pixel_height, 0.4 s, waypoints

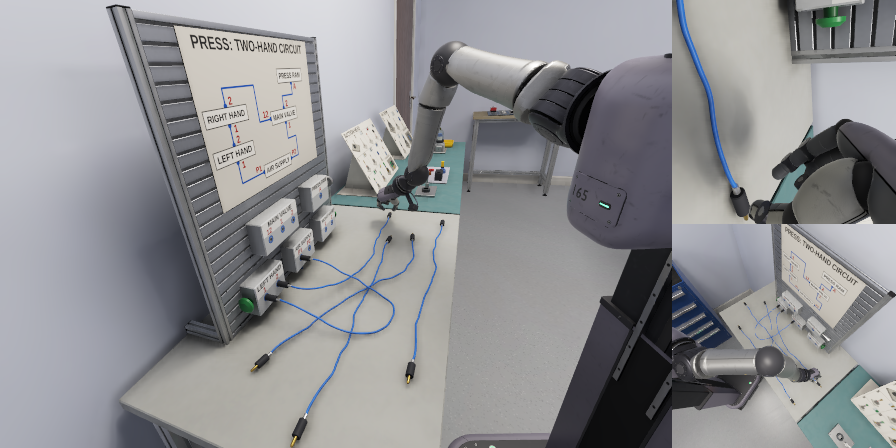R 148 429 969, 18 83 53, -95 0 31, 13, tips 13 22 104, 13 57 105, 5 36 62, -8 34 56. Base. Camera 479, -4 44 90, 100 8 0

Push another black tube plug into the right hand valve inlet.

R387208048500500500500t500500500i499500500m500500500r500500499 B501500500
